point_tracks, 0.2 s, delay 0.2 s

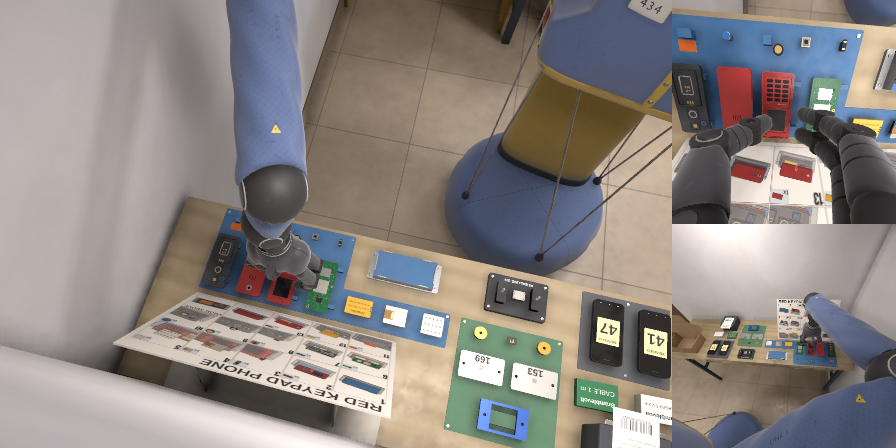R -95 97 988, 3 38 92, 97 21 -12, 30, tips 0 -27 177, 15 26 178, -15 26 178. Base. Camera 1012, -3 -38 -92
0: (278.4, 252.6, 0.877)
1: (274.4, 269.8, 0.991)
2: (299.0, 275.5, 0.985)
3: (0.000, -0.027, 0.177)
4: (0.015, 0.026, 0.178)
5: (-0.015, 0.026, 0.178)
base: (0.000, 0.000, 0.000)

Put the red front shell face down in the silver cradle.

0: (277.5, 251.8, 0.882)
1: (273.6, 269.0, 0.996)
2: (298.0, 274.7, 0.990)
4: (0.015, 0.025, 0.179)
5: (-0.015, 0.025, 0.179)
